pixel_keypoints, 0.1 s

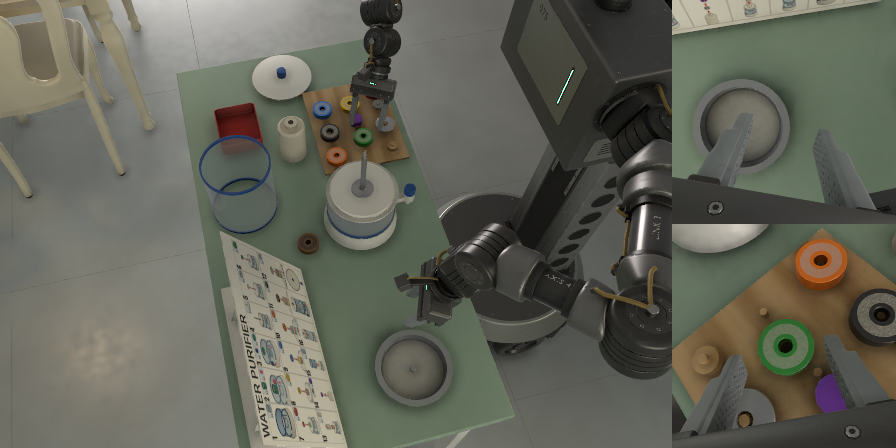R 79 -265 1645, -18 92 36, -96 -24 13, 64. L 147 162 1211, -35 42 84, 14 -86 49, 50. Camera 2077, 0 -49 -87

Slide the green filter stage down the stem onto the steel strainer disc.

R536293504 L605592500
